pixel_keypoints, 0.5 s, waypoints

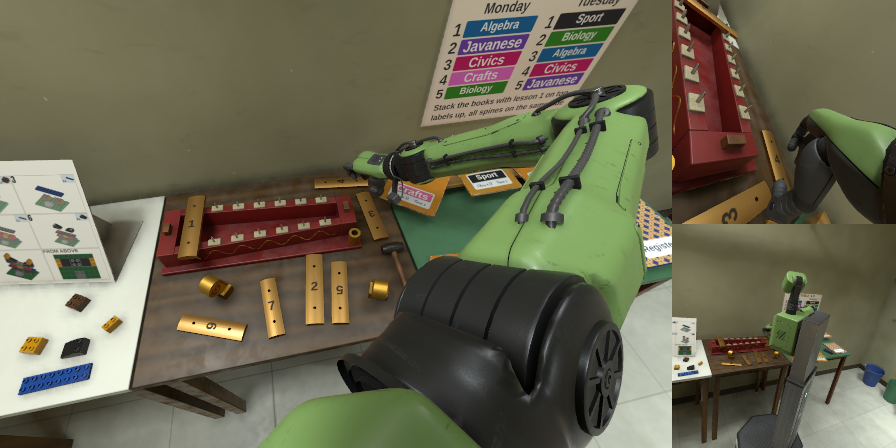R 72 -104 810, -3 35 94, -80 -58 19, 27, tips 16 18 107, 16 76 107, 6 43 73, -10 40 65. Base. Head -46 53. Camera 690, 0 -61 -80

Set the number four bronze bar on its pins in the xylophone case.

R516403599523442586516417592t500498500i500502500m500500501r500500500 B500500500
